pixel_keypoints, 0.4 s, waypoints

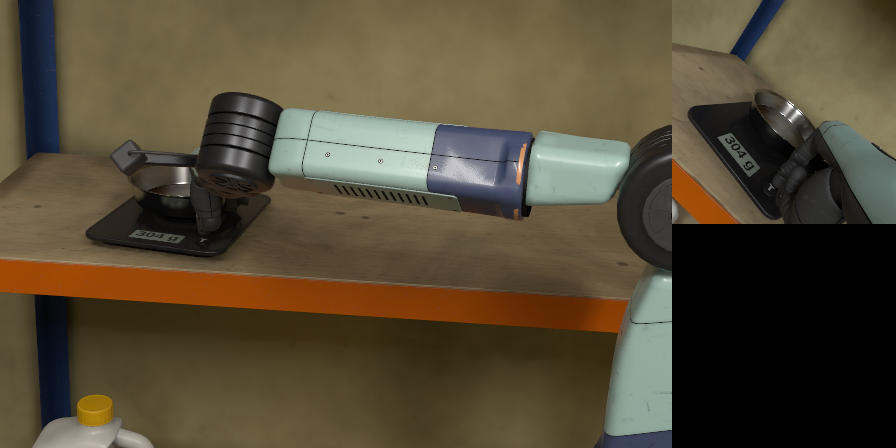R -147 4 1079, -13 74 66, -18 -67 72, 0, tips 21 44 80, 17 50 125, 6 44 74, -10 40 66, -22 38 60. Camera 418, 6 -94 -34

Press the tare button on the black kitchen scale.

R379301436375450440374432441t500501500i500496499m500500500r500500500l500500500
